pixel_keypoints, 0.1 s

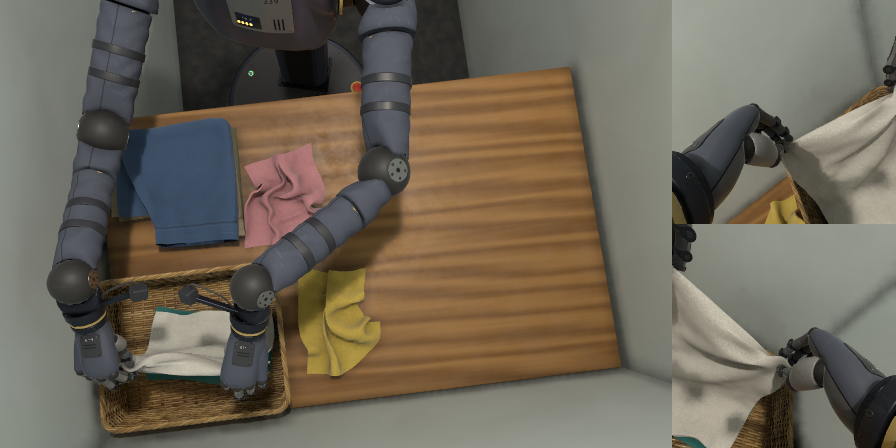R -395 267 929, 7 41 91, 7 91 -41, 0, tips 16 48 121, 24 64 127, 2 62 127, -13 53 122, -27 54 109. L -182 273 894, -14 42 90, 10 -90 43, 0, tips 13 -48 121, 23 -57 125, 2 -60 126, -12 -52 121, -27 -54 109. Base. Camera 1169, 0 -10 -100

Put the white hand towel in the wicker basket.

R266697514296709510295720512t505532479i495470486m502482491r500499500l500499500 L400710518404718514402735514t508469480i497524488m502514493r500500500l500500500
